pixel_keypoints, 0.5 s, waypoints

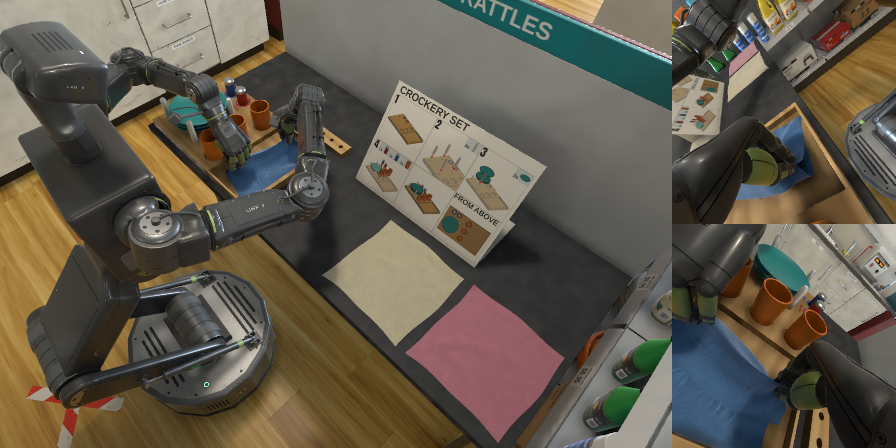R -148 -256 1280, 3 59 81, -69 -57 44, 0, tips 14 40 125, 21 52 126, 4 51 126, -13 47 121, -28 49 109. L -292 -167 1214, -3 57 82, -69 -60 39, 0, tips 15 -39 125, 22 -49 125, 4 -49 126, -13 -47 122, -28 -49 109. Base. Camera 1753, 0 -57 -82

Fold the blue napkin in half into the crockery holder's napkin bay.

R448319479454371481450366481t502514495i499490496m500495497r500500500l501500500 L391361478397404481403413478t501486496i498508497m501504498r500500500l500500500 B500500500
